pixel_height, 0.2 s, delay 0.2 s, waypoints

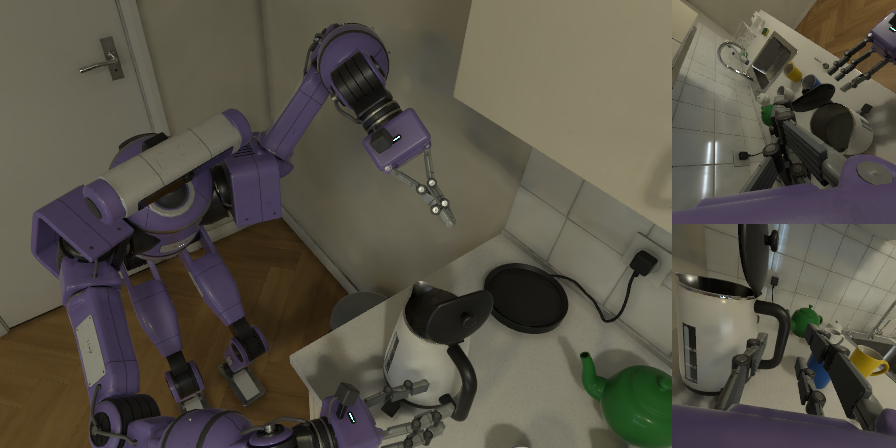R 151 766 372, 91 14 38, 39 -5 -92, 49. L 174 535 559, 55 56 -62, -81 53 -24, 0. Camera 924, 1 70 71, 100 -1 0

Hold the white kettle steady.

R429402156500500500500 L449221388500500500500
